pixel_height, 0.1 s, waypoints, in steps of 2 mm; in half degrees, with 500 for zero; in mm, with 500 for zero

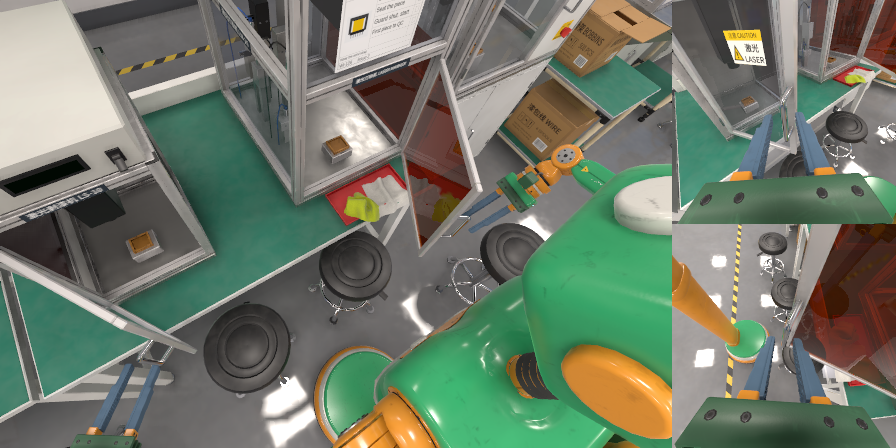R 387 659 355, -61 75 -27, -41 0 91, 26. L -271 647 25, 4 37 93, 100 -1 -4, 33. Camera 1663, 9 89 45, 99 -10 0

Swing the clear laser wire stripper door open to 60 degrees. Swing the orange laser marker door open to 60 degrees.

R489210522500501500544 L122396528501500500537
